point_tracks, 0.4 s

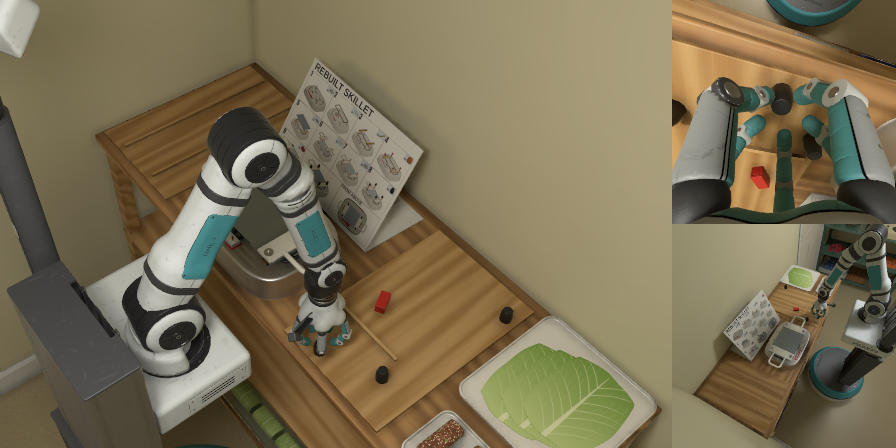R -34 245 1775, -4 66 75, -2 -75 66, 42, tips 0 -29 147, 28 -9 147, 17 24 147, -17 24 147, -28 -9 147. Base. Camera 1556, 4 -66 -75
0: (321.2, 303.5, 1.685)
1: (319.7, 347.9, 1.755)
2: (319.5, 324.0, 1.796)
3: (0.000, -0.029, 0.147)
4: (0.028, -0.009, 0.147)
5: (0.017, 0.024, 0.147)
6: (-0.017, 0.024, 0.147)
7: (-0.028, -0.009, 0.147)
base: (0.000, 0.000, 0.000)

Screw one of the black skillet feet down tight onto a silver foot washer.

0: (321.0, 312.7, 1.702)
1: (319.6, 356.5, 1.771)
2: (319.3, 332.4, 1.812)
4: (0.027, -0.009, 0.147)
